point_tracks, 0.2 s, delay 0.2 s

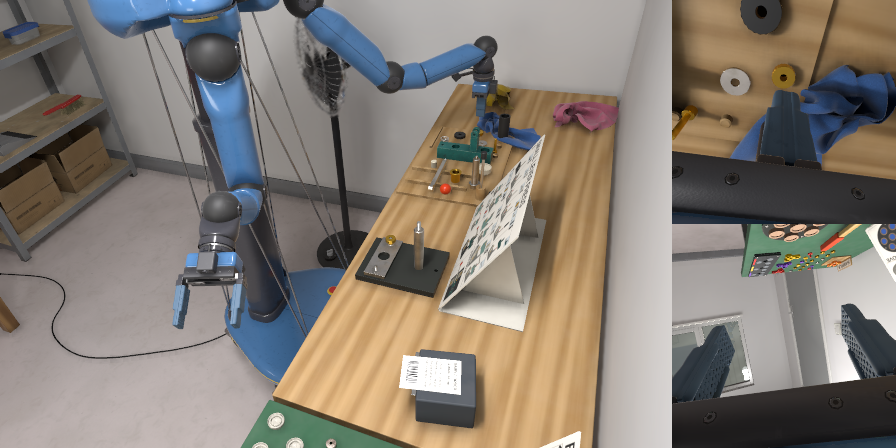R -229 171 922, -2 89 -45, 99 -4 -11, 94. L 495 -382 1774, 11 77 62, 40 -61 68, 0. Base. Camera 1717, -10 -78 -61
0: (214.4, 257.1, 0.976)
1: (175.4, 319.9, 0.929)
2: (237.2, 318.9, 0.916)
10: (482.0, 78.2, 1.699)
11: (480.4, 110.1, 1.781)
12: (479.2, 112.8, 1.767)
base: (0.000, 0.000, 0.000)

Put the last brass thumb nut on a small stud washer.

0: (214.3, 257.2, 0.976)
1: (175.2, 319.9, 0.929)
2: (237.0, 319.0, 0.916)
10: (481.9, 85.9, 1.716)
11: (479.7, 117.3, 1.798)
12: (478.5, 120.0, 1.784)
base: (0.000, 0.000, -0.001)
